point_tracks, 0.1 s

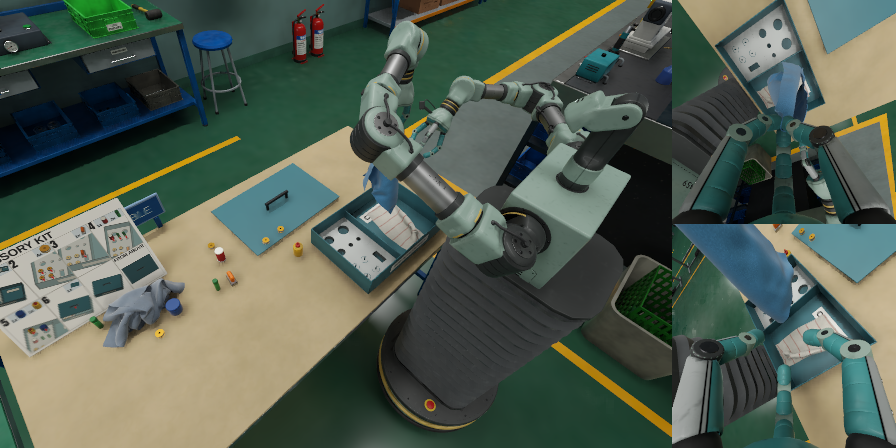R 294 -264 1205, -57 81 18, 21 -6 98, 50, tips 0 -33 146, 29 17 147, -28 17 147. L 158 -279 1000, -6 63 77, -71 -57 41, 1, tips 0 4 148, 8 -6 148, -9 -6 148. Base. Camera 1062, 5 -64 -77
0: (440.1, 118.3, 1.184)
1: (419.2, 146.2, 1.171)
2: (418.6, 149.2, 1.240)
3: (0.000, -0.033, 0.146)
4: (0.029, 0.017, 0.147)
5: (-0.028, 0.017, 0.147)
10: (397.3, 88.4, 0.907)
11: (386.5, 125.4, 1.004)
12: (392.0, 128.6, 0.996)
13: (0.000, 0.004, 0.148)
14: (0.008, -0.006, 0.148)
15: (-0.009, -0.006, 0.148)
base: (0.000, 0.000, 0.000)

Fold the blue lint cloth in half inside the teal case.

0: (440.3, 121.0, 1.201)
1: (419.6, 147.3, 1.181)
2: (418.5, 151.3, 1.250)
3: (0.000, -0.034, 0.146)
10: (397.3, 88.3, 0.907)
11: (386.0, 125.1, 1.005)
12: (392.5, 128.9, 0.995)
13: (0.000, -0.011, 0.140)
14: (-0.009, 0.005, 0.137)
15: (0.008, 0.005, 0.137)
